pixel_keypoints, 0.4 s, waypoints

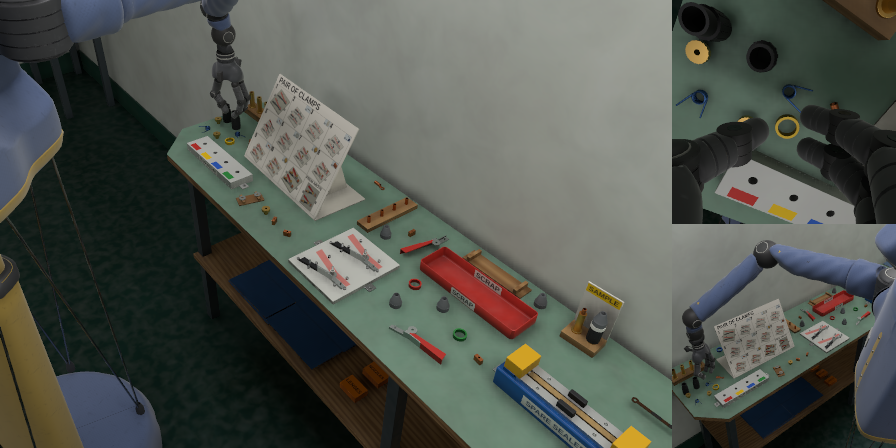R -360 -393 2159, -1 80 59, 90 26 -34, 24, tips 0 -24 176, 15 23 178, -15 23 178. Base. Camera 1163, 2 -78 -63

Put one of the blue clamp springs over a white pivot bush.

R396297517391346511407346517t500500500i500500500m500500500 B500500500
